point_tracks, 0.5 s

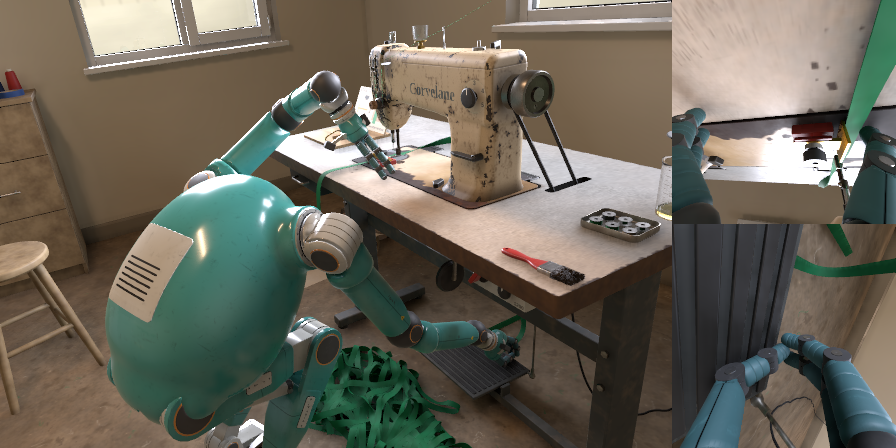R 548 406 1572, 67 42 61, 38 -90 20, 0, tips 0 -2 143, 12 5 147, -12 6 146. L 106 -145 1261, 56 74 37, -19 -33 93, 126, tips 0 89 136, 12 -88 138, -12 -88 138. Base. Camera 1150, -11 -91 -40
0: (492.5, 342.8, 1.499)
1: (510.1, 356.4, 1.570)
2: (512.1, 350.3, 1.574)
3: (0.000, -0.002, 0.143)
4: (0.012, 0.005, 0.147)
5: (-0.012, 0.006, 0.146)
10: (351.2, 125.9, 1.216)
11: (370.0, 158.9, 1.329)
12: (385.5, 171.8, 1.193)
13: (0.000, 0.089, 0.136)
14: (0.012, -0.088, 0.138)
15: (-0.012, -0.088, 0.138)
base: (0.000, 0.000, 0.000)

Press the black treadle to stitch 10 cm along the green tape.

0: (492.0, 340.4, 1.493)
1: (510.0, 353.5, 1.565)
2: (511.9, 347.4, 1.569)
3: (0.000, -0.004, 0.143)
4: (0.012, 0.003, 0.145)
5: (-0.012, 0.004, 0.145)
10: (351.3, 126.1, 1.217)
11: (370.2, 159.1, 1.329)
12: (385.6, 171.9, 1.194)
14: (0.012, -0.088, 0.137)
